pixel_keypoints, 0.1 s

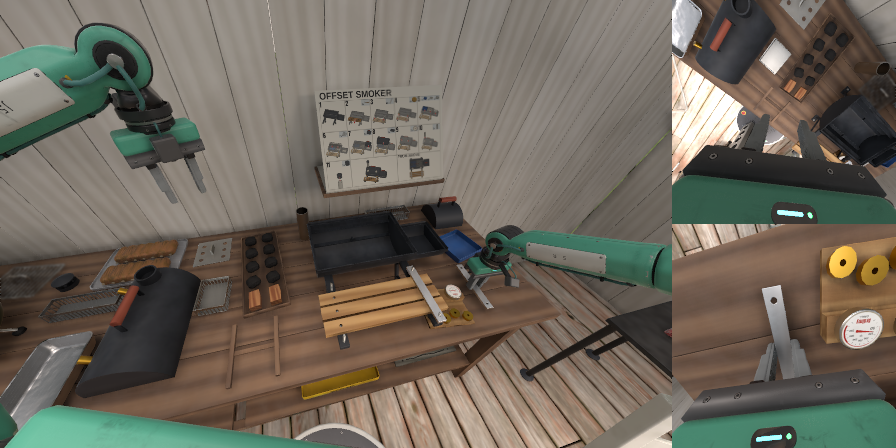R 463 202 748, 0 76 65, -99 11 -12, 21. L -292 -65 436, 0 76 66, 72 -45 52, 42. Base. Head 6 41. Camera 676, 0 -75 -66

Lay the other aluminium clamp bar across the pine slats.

R655542447640578451635580454 L317354497 B500500500 E500500
